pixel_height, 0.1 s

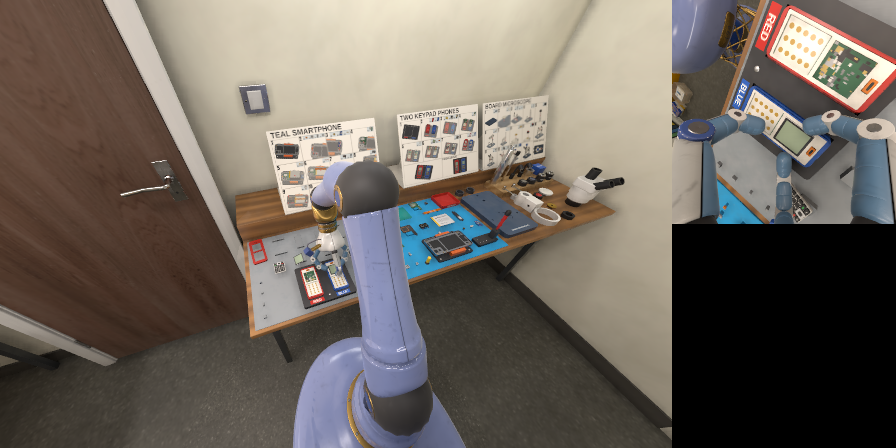R -3 624 432, 14 92 -37, -30 39 87, 46, tips 0 -31 133, 27 15 132, -27 16 132. Base. Camera 648, 0 69 72, 100 0 0

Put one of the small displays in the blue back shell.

R334269025505500501502t500500500i501502501m499502501
